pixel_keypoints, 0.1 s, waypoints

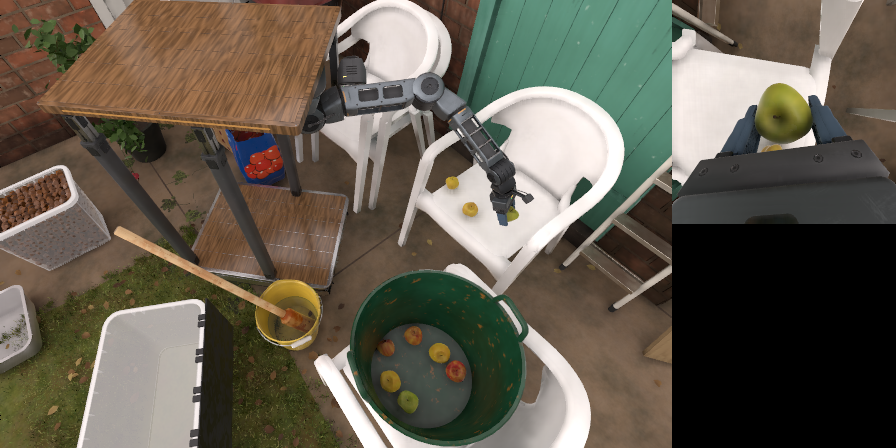R 631 -32 1363, 41 62 67, -55 75 -37, 62. Camera 1765, -6 -55 -83

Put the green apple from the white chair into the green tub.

R668455460675478461667500464
